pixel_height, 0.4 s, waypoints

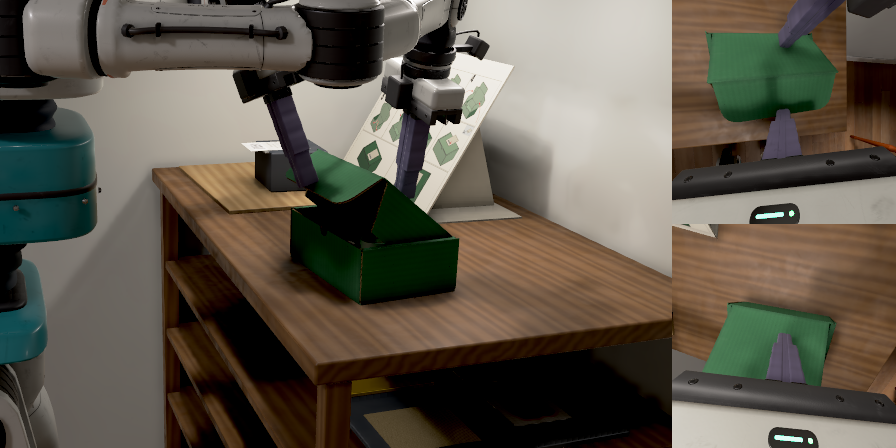R 105 302 1248, -9 98 18, 45 20 -87, 0. L -30 282 1212, 36 92 -14, 44 -30 -85, 0. Base. Camera 430, 1 27 96, 100 -3 0

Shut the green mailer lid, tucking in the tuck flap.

R403193120500500500500 L318193122500500500500
